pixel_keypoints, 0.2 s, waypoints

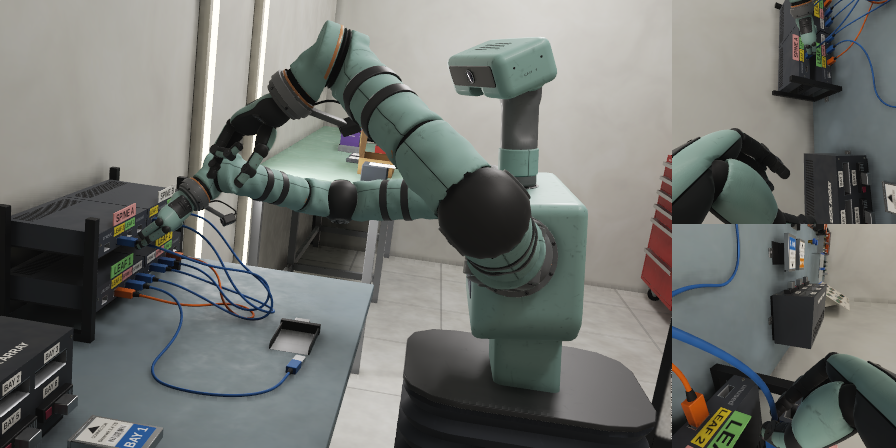R -355 36 1367, -77 58 24, -14 21 -97, 1, tips 13 28 104, 14 47 105, 5 37 58. L -139 -63 947, -43 89 -16, 73 24 -64, 26, tips 13 -13 104, 13 -66 106, 5 -37 63. Base. Camera 561, 11 -97 -23

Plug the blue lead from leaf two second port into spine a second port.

R364454492322508502313517485t500484500i499519500m500501502 L432304500401430501380421498t500500500i500500500m500500500
